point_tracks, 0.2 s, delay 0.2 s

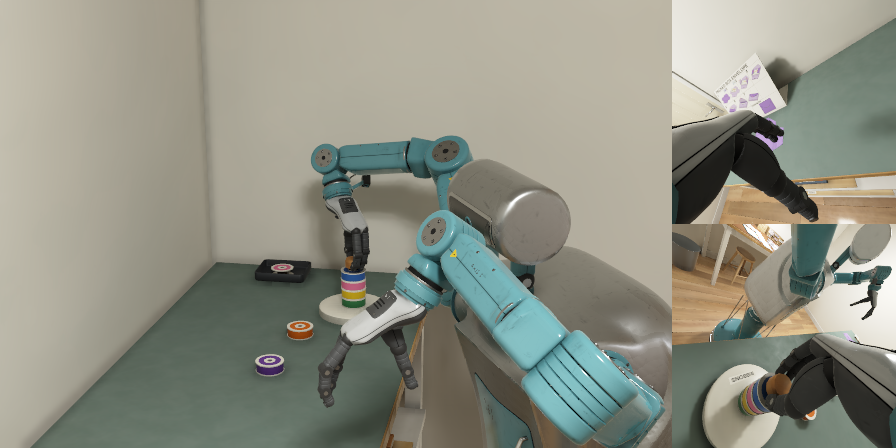R 40 78 1992, 1 95 30, 35 28 -90, 28, tips 15 24 124, 21 66 125, 4 67 126. L 45 216 1240, 1 96 29, 96 -9 27, 96, tips 15 12 123, 21 -106 124, 4 -106 125. Base. Camera 773, -1 -96 -29
0: (353.6, 205.8, 1.955)
1: (349.7, 256.3, 2.013)
2: (357.9, 263.4, 1.970)
3: (0.015, 0.024, 0.124)
4: (0.021, 0.066, 0.125)
5: (0.004, 0.067, 0.126)
10: (368.6, 301.6, 1.205)
11: (409.6, 380.0, 1.256)
12: (326.5, 392.1, 1.225)
13: (0.015, 0.012, 0.123)
14: (0.021, -0.106, 0.124)
15: (0.004, -0.106, 0.125)
base: (0.000, 0.000, 0.000)

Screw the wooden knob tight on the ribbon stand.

0: (352.3, 206.0, 1.956)
1: (357.2, 258.0, 2.004)
2: (348.9, 262.3, 1.979)
3: (0.016, 0.041, 0.120)
4: (0.021, 0.053, 0.121)
5: (0.004, 0.058, 0.122)
10: (368.6, 301.5, 1.205)
11: (409.6, 379.8, 1.256)
12: (326.5, 391.9, 1.225)
